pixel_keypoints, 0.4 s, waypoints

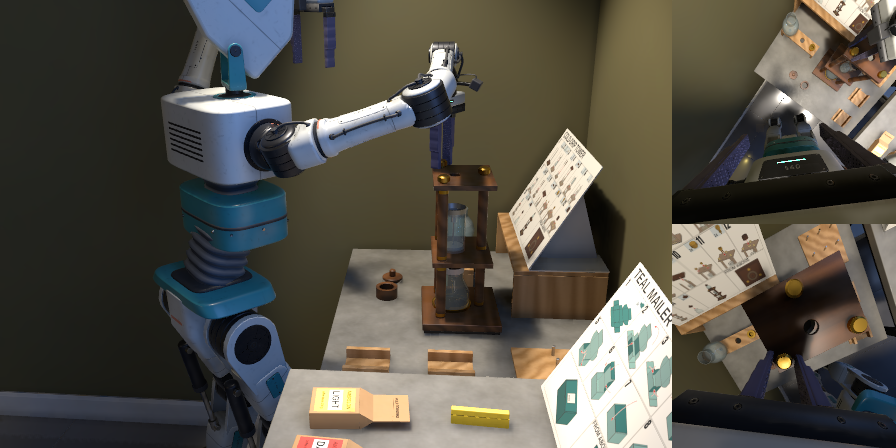R 262 -155 1711, 3 94 34, -66 27 -69, 39. L -57 -412 1736, 3 94 34, 61 25 -75, 128. Base. Camera 1555, -3 -94 -34

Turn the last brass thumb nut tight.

R605334500601401504606411496 L474181500 B500500500
